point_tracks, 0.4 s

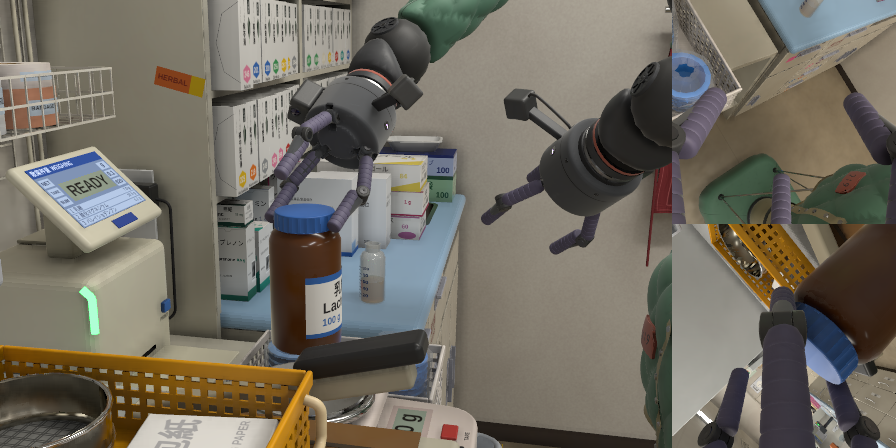R -36 -21 712, -43 70 -57, 27 70 66, 68. L 211 -11 839, -30 37 88, 28 -85 45, 85. Camera 473, -1 -97 -25
0: (350.1, 121.3, 0.781)
1: (282.3, 165.3, 0.683)
2: (311.1, 233.1, 0.741)
10: (590.3, 166.0, 0.734)
11: (533.0, 174.3, 0.863)
12: (517.5, 254.0, 0.816)

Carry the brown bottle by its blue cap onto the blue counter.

0: (355.0, 120.6, 0.797)
1: (292.6, 178.2, 0.714)
2: (308.5, 215.0, 0.745)
10: (590.5, 165.5, 0.734)
11: (533.1, 173.9, 0.863)
12: (517.5, 253.5, 0.815)
